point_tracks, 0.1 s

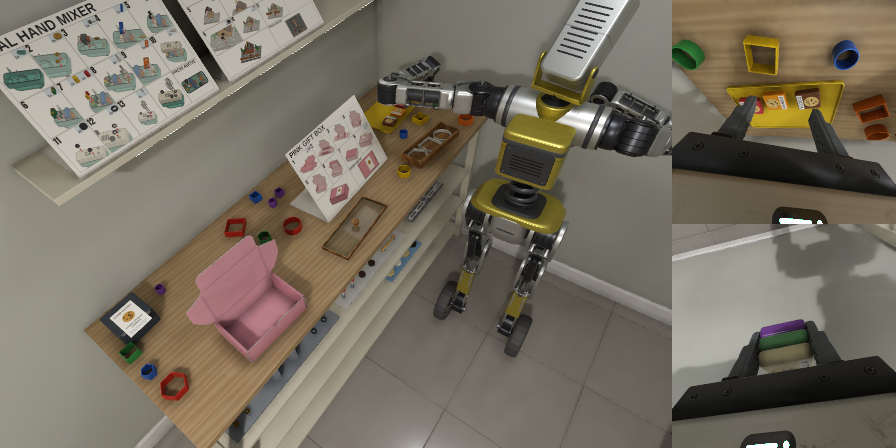R 939 -352 1528, 32 34 88, -81 -37 44, 56. L 337 -532 1786, -13 37 92, -82 48 -31, 70. Base. Camera 1133, -10 -66 -74
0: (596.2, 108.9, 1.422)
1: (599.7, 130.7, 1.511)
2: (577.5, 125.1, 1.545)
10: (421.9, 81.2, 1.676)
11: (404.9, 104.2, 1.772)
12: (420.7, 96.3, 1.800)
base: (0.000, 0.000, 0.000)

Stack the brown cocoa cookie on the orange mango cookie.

0: (596.2, 108.8, 1.422)
1: (598.6, 130.3, 1.513)
2: (578.7, 125.3, 1.543)
10: (416.5, 81.9, 1.690)
11: (399.8, 106.1, 1.779)
12: (413.2, 97.0, 1.815)
